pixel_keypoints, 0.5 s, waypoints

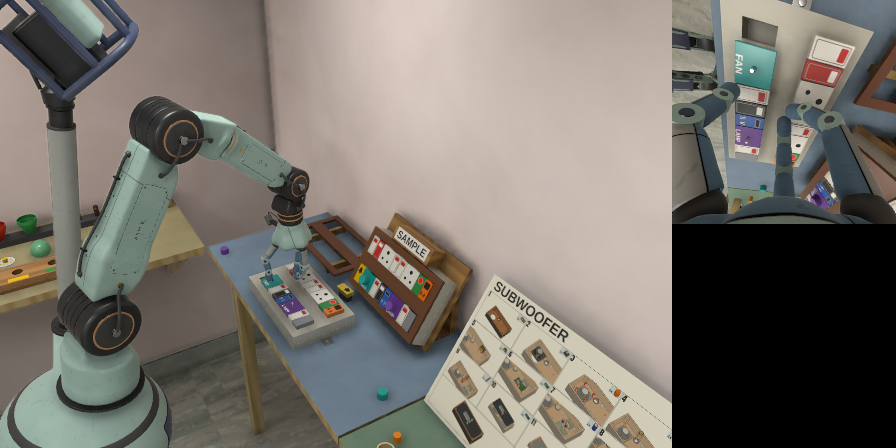R -103 120 1467, 2 86 51, 98 -13 17, 39, tips 0 -62 147, 9 5 146, -9 5 147. Base. Camera 1735, -2 -86 -51

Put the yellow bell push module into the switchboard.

R477503510476573499483556520t500500500i500500500m500500500 B499500500
